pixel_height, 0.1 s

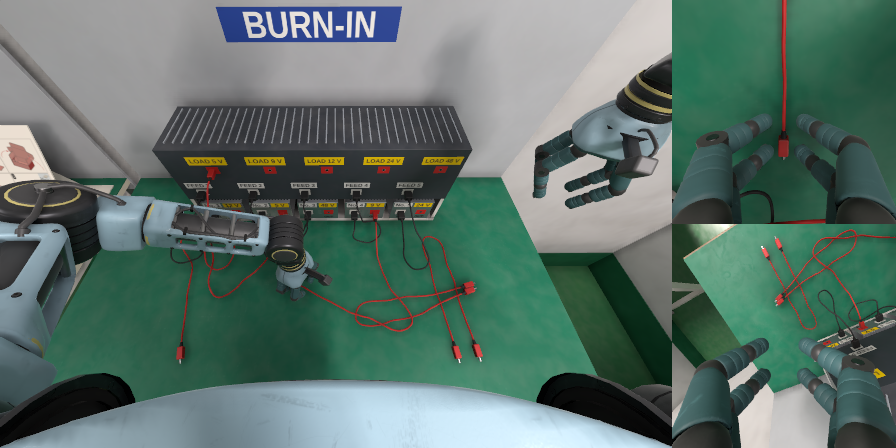R 347 302 267, 0 100 0, -91 0 42, 29, tips 19 -23 131, 19 22 131, -19 22 131, -19 -23 131. L -92 620 229, 0 100 0, -47 0 -88, 23, tips 19 20 131, 19 -20 131, -19 -19 131, -19 19 131. Base. Head 0 57. Camera 651, 0 84 55, 100 0 0

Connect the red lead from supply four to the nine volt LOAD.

R557186348i500500500m500500500r500500500 L300282026500500500499t500500500i500500500m500500500r500500501 B500500500
